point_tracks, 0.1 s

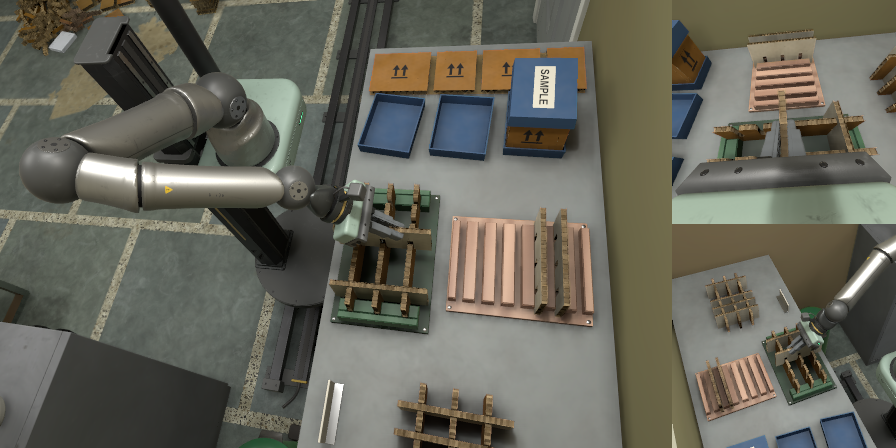R 116 13 895, 85 34 40, -17 90 -41, 9. Camera 1797, -21 -44 -88
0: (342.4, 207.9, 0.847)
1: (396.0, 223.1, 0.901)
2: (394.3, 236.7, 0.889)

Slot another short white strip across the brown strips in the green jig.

0: (345.2, 214.5, 0.871)
1: (397.2, 229.4, 0.924)
2: (395.7, 241.9, 0.913)
